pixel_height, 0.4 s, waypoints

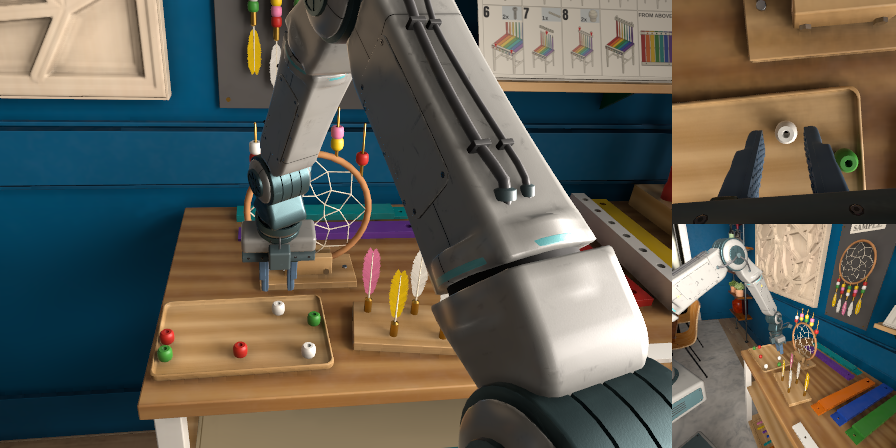R -71 521 751, -4 97 25, 99 0 14, 31. Base. Camera 590, 2 48 88, 100 -5 0

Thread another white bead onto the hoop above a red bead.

R277304023500500500500 B500500500
